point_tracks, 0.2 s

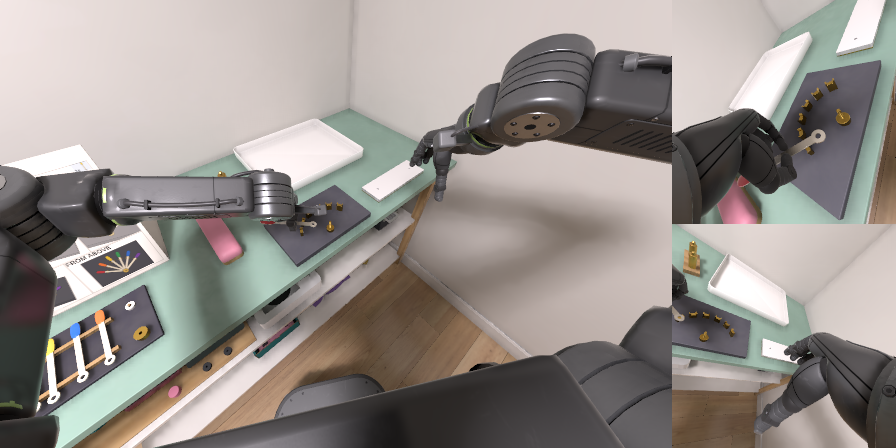R 166 -86 412, 0 64 77, -18 -76 63, 81, tips 13 -10 103, 18 89 104, 3 90 105, -11 90 102, -24 88 86. L -102 -1 549, 0 65 76, 12 75 -64, 1, tips 14 -29 91, 16 -47 92, 6 -38 52, -9 -36 47, -18 -35 43. Base. Camera 1337, 0 -64 -77
0: (451.4, 109.4, 0.320)
1: (438.3, 195.0, 0.381)
2: (414.3, 160.5, 0.444)
3: (0.013, -0.010, 0.103)
4: (0.018, 0.089, 0.104)
5: (0.003, 0.090, 0.105)
6: (-0.011, 0.090, 0.102)
7: (-0.024, 0.088, 0.086)
10: (284.9, 184.2, 0.458)
11: (293.2, 225.7, 0.542)
12: (293.2, 219.4, 0.556)
13: (0.014, -0.029, 0.091)
14: (0.016, -0.047, 0.092)
15: (0.006, -0.038, 0.052)
16: (-0.009, -0.036, 0.047)
17: (-0.018, -0.035, 0.043)
base: (0.000, 0.000, 0.000)

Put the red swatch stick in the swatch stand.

0: (451.8, 109.2, 0.320)
1: (438.5, 194.9, 0.380)
2: (414.5, 160.4, 0.444)
10: (304.1, 183.2, 0.489)
11: (309.3, 222.1, 0.574)
12: (308.3, 216.4, 0.587)
13: (0.016, -0.035, 0.088)
14: (0.016, -0.042, 0.090)
16: (-0.008, -0.035, 0.047)
